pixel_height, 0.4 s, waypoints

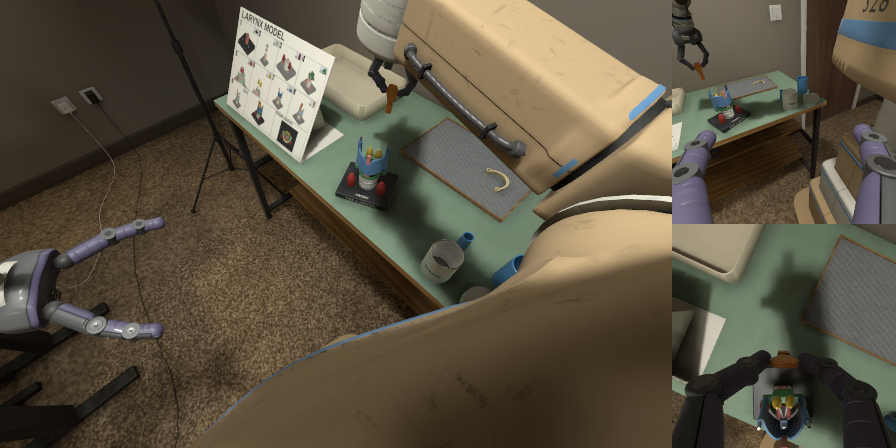R 136 378 621, 15 94 31, 90 -1 -43, 24, tips 0 -20 146, 0 20 146. L -233 326 134, 92 28 29, 29 4 -96, 126, tips 0 75 146, 0 -74 147. Base. Camera 617, 0 84 54, 100 0 0

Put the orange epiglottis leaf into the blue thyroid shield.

R372083254500495500485t500512496i500481493 L150271291 B500500500
